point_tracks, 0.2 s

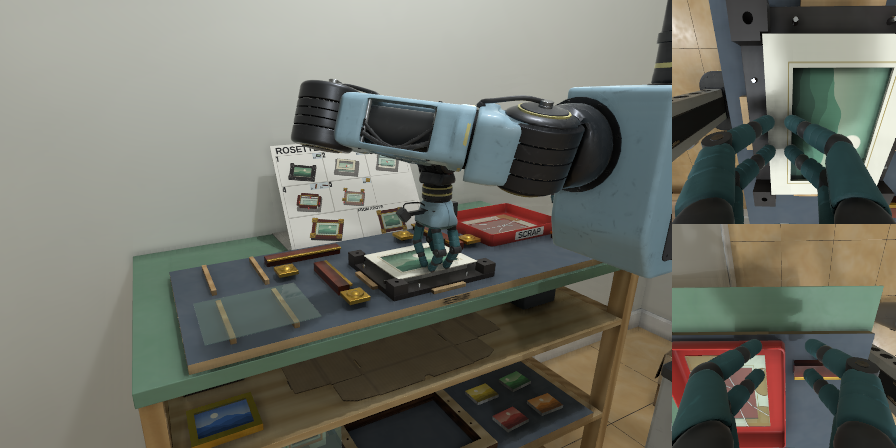R 632 -65 1154, 2 95 31, 41 27 -87, 44, tips 19 -30 131, 19 30 131, -19 30 131, -19 -30 131. L 206 78 896, 3 96 30, -40 -26 88, 9, tips 19 8 131, 19 -18 131, -19 -17 131, -19 8 131. Base. Camera 416, -2 -95 -31
0: (575.5, 154.5, 1.117)
1: (558.4, 196.3, 1.182)
2: (579.4, 201.6, 1.126)
3: (0.019, -0.030, 0.131)
4: (0.019, 0.030, 0.131)
5: (-0.019, 0.030, 0.131)
6: (-0.019, -0.030, 0.131)
10: (435.5, 204.7, 0.860)
11: (429.0, 257.7, 0.909)
12: (437.4, 262.4, 0.883)
13: (0.019, 0.008, 0.131)
14: (0.019, -0.018, 0.131)
15: (-0.019, -0.017, 0.131)
16: (-0.019, 0.008, 0.131)
base: (0.000, 0.000, 0.000)

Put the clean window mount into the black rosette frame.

0: (575.5, 154.6, 1.117)
1: (558.5, 196.4, 1.182)
2: (579.3, 201.6, 1.127)
3: (0.019, -0.031, 0.131)
4: (0.019, 0.029, 0.131)
10: (435.8, 205.6, 0.859)
11: (430.1, 258.9, 0.905)
12: (435.7, 262.3, 0.887)
13: (0.019, 0.002, 0.128)
14: (0.019, -0.006, 0.127)
15: (-0.019, -0.005, 0.127)
16: (-0.019, -0.004, 0.125)
